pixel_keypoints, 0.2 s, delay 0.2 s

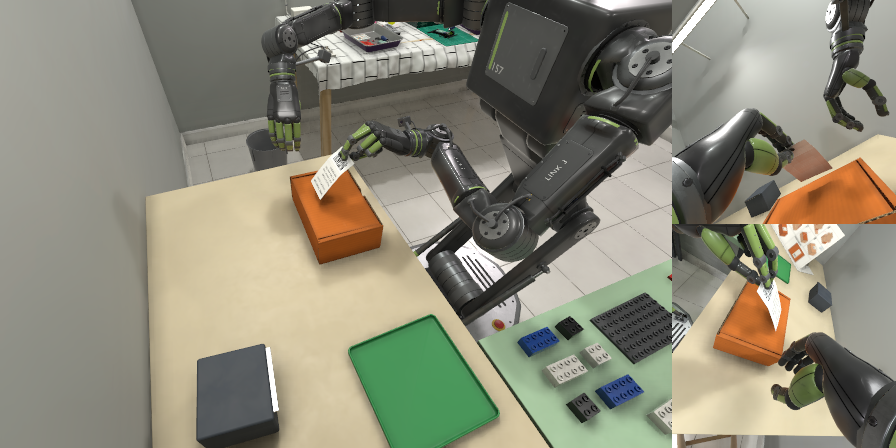R -105 -210 874, -1 66 76, 11 75 -65, 30, tips 14 25 124, 21 70 126, 4 69 125, -13 70 122, -28 73 109. L 24 -153 777, -83 54 13, 43 49 75, 0, tips 15 -41 123, 24 -51 126, 6 -52 125, -10 -42 56, -22 -41 51. Base. Camera 1415, 1 -69 -73

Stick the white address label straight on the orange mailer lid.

R454308500457365503458384497t500500500i500500500m500500500r500500500 L552357502508407502505399502t502486495i497509497m499507496r500500500l501501501 B500500500
